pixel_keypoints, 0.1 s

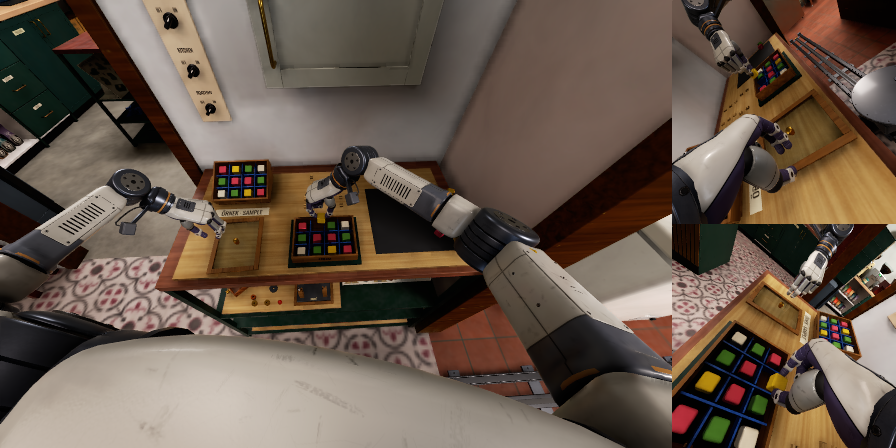R -46 -29 695, 0 59 81, -100 -3 2, 11, tips 15 29 125, 15 65 125, 6 44 67, -10 41 60, -22 40 54. L -379 30 683, 0 58 82, -99 10 -7, 25, tips 14 -27 124, 24 -67 125, 7 -67 126, -10 -40 66, -21 -39 60. Base. Camera 643, 0 -58 -81

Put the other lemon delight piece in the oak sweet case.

R477453530483492527476492525t500506499i501494498m500500500r500500501l500499501 L354476500365514500385512500t500500500i500499500m500500500r500500499l500500500
